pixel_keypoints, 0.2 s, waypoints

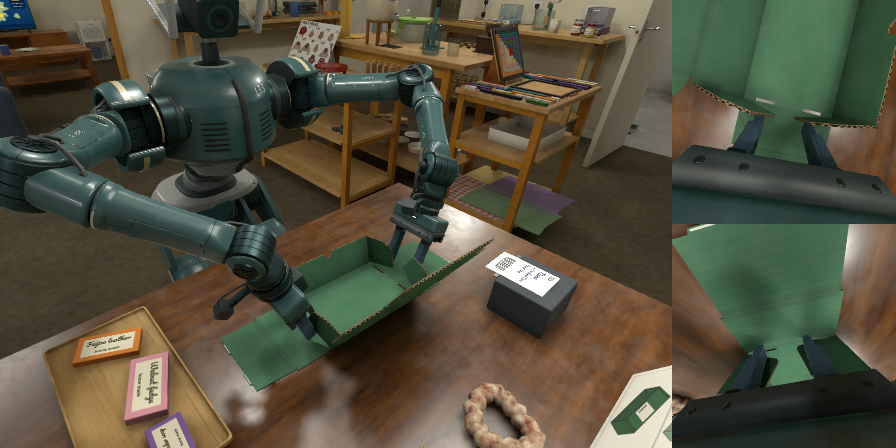R -66 174 707, 25 65 72, -63 -45 63, 52. L 143 83 851, -30 91 28, -64 -41 65, 52. Base. Camera 1314, 2 -84 -54

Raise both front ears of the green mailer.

R462571542487651529464617528 L568489469542554486566579485 B500500500
